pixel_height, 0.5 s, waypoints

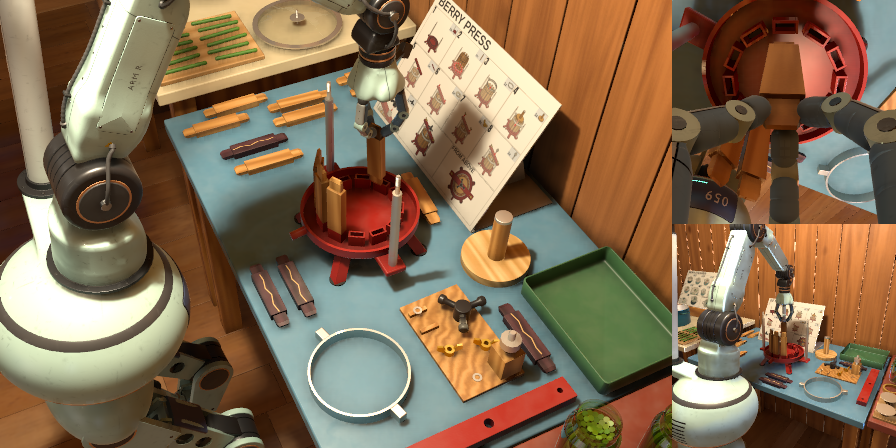R 60 901 1063, 0 100 0, 42 0 -91, 14, tips 0 -18 146, 15 10 145, -7 5 142. Base. Camera 1136, -1 73 68, 100 1 0

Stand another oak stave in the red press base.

R379125232500500500487t500506497i495491496m500500500 B500500500
